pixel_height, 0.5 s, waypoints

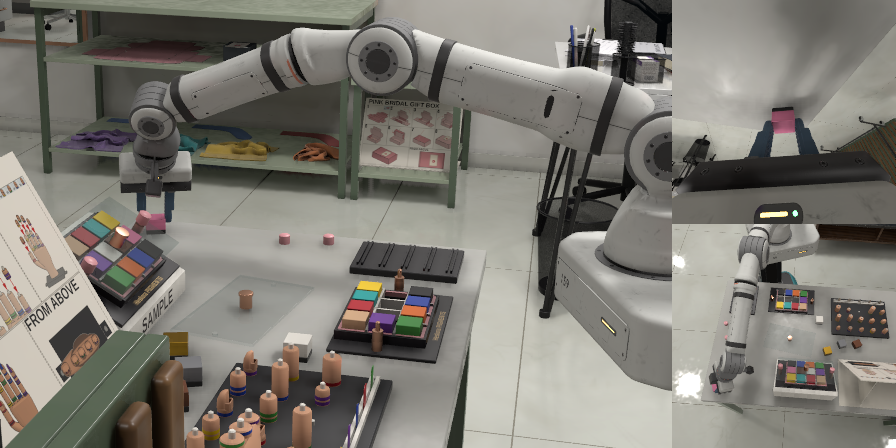R -283 586 1755, -9 88 46, -98 0 -20, 30. Camera 606, 1 32 95, 100 -3 0

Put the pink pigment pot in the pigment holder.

R165186072500513499470
